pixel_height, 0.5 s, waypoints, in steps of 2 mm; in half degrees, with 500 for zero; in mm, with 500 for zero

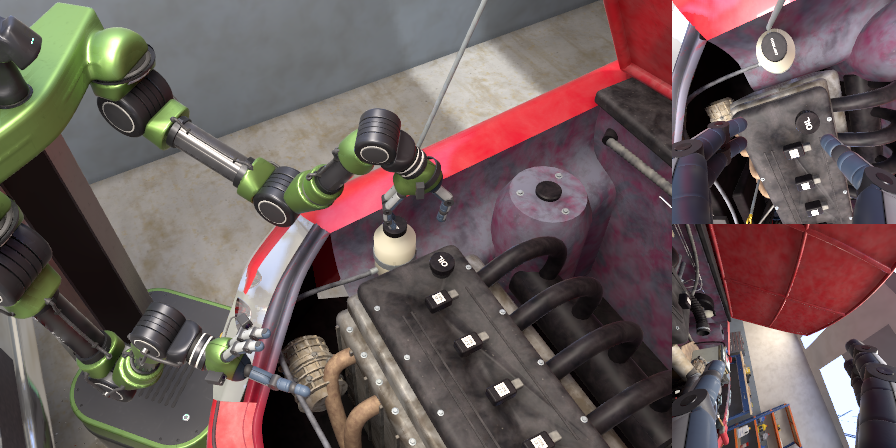R -151 908 452, 87 -37 -33, -34 -93 15, 126, tips 0 -75 146, 12 74 147, -12 74 147. L 92 970 795, 1 100 -1, 100 -1 4, 80, tips 0 49 146, 12 -48 147, -12 -48 147. Camera 1952, -5 77 63, 100 7 0

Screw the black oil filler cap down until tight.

R280365522t500500500i500500500m500500500 L408211496500500501501t500500500i500500500m500500500
